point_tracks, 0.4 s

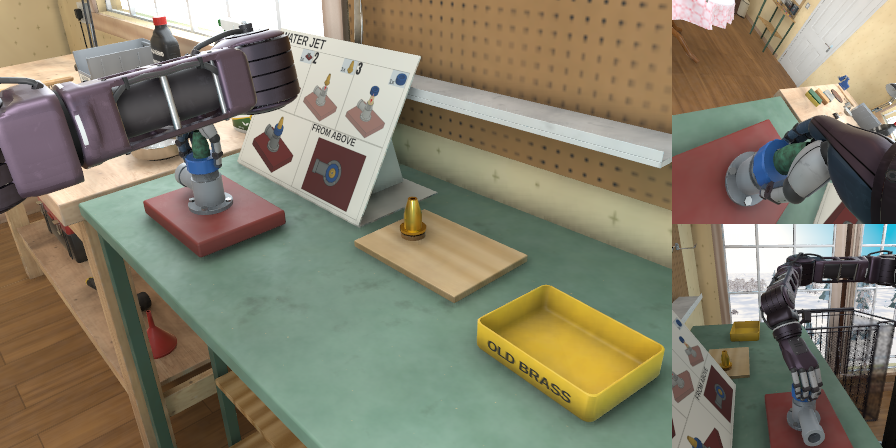R -231 -113 1087, 8 88 47, -86 -18 48, 52, tips 14 7 105, 18 72 105, 3 72 105, -11 65 102, -23 66 92. Base. Camera 515, -7 -88 -47
0: (188.9, 89.8, 1.031)
1: (218.0, 160.3, 1.070)
2: (186.4, 155.0, 1.105)
3: (0.014, 0.007, 0.105)
4: (0.018, 0.072, 0.105)
5: (0.003, 0.072, 0.105)
6: (-0.011, 0.065, 0.102)
7: (-0.023, 0.066, 0.092)
base: (0.000, 0.000, 0.000)

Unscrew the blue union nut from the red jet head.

0: (189.0, 90.6, 1.032)
1: (218.6, 157.3, 1.086)
2: (184.7, 159.2, 1.090)
3: (0.013, 0.007, 0.105)
7: (-0.023, 0.067, 0.092)
base: (0.000, 0.000, -0.001)
